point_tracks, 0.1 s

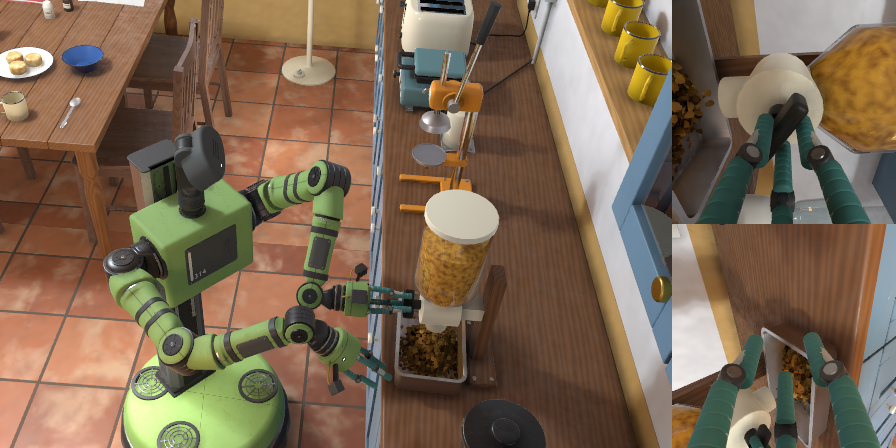R 97 334 1623, 75 54 38, -62 77 14, 41. L 167 188 1743, 100 8 0, 8 -95 -32, 22. Camera 1501, 6 -73 -69
0: (337.8, 348.3, 1.577)
1: (387.3, 363.6, 1.618)
2: (370.1, 384.1, 1.627)
10: (354.8, 298.1, 1.742)
11: (406.1, 293.9, 1.736)
12: (404.2, 310.2, 1.749)

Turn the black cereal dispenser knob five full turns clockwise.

0: (337.8, 348.3, 1.577)
1: (387.2, 363.7, 1.618)
2: (370.1, 384.1, 1.627)
10: (354.5, 299.4, 1.740)
11: (405.5, 300.5, 1.734)
12: (404.4, 306.2, 1.748)
